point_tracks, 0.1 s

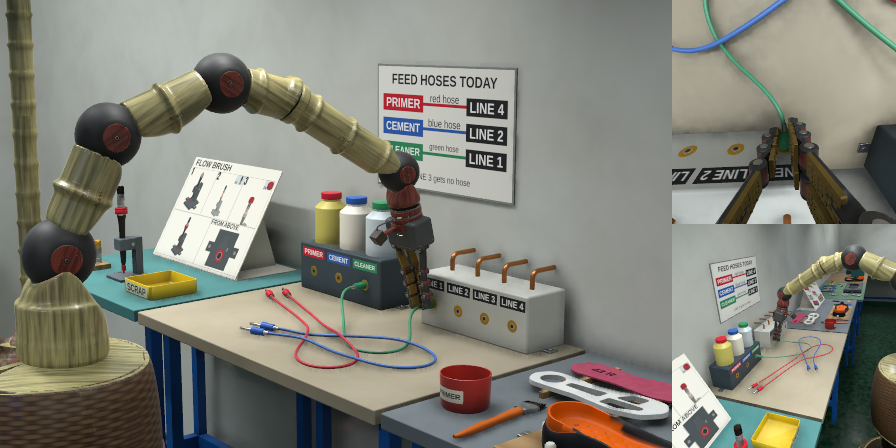R 179 153 2236, 19 93 31, -61 -13 78, 12. Base. Camera 617, -1 -98 -18
0: (411.3, 243.4, 2.199)
1: (426.4, 298.3, 2.224)
2: (415.9, 295.4, 2.249)
base: (0.000, 0.000, 0.000)

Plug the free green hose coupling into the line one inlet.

0: (410.2, 243.9, 2.197)
1: (427.3, 299.9, 2.215)
2: (411.9, 295.5, 2.252)
